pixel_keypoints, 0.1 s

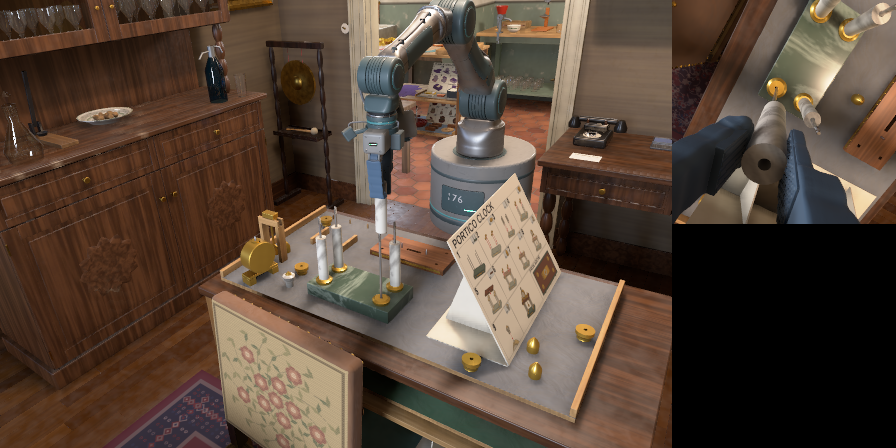R 105 -77 1137, 6 89 46, 38 -44 81, 24. Base. Camera 796, -6 -89 -45

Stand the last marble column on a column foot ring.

R543379504543458512546453495 B500500500
